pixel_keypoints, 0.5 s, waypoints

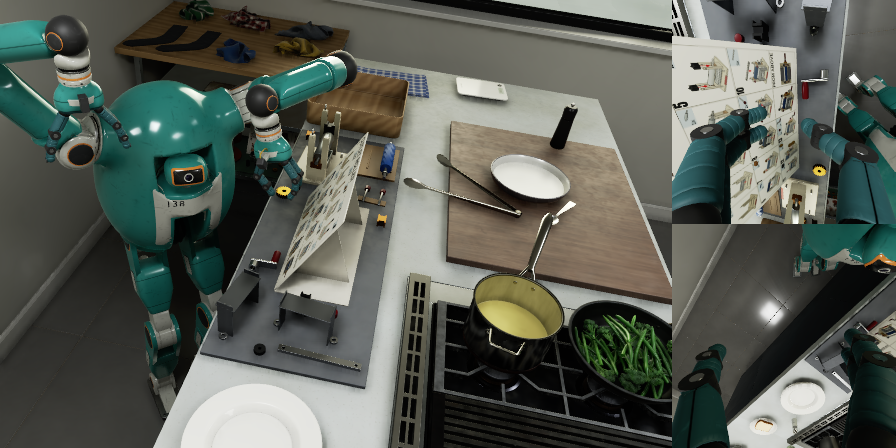R -510 -159 1197, -10 78 62, 82 -29 49, 126, tips 0 -75 146, 12 74 147, -12 74 147. L -133 -80 1409, 13 81 57, -95 -7 31, 37, tips 0 28 145, 12 -27 147, -12 -26 146. Base. Camera 1078, 10 -78 -62

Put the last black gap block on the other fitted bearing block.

R243306500 L439434440436499444462502442t500500500i500500500m500500500 B500500500
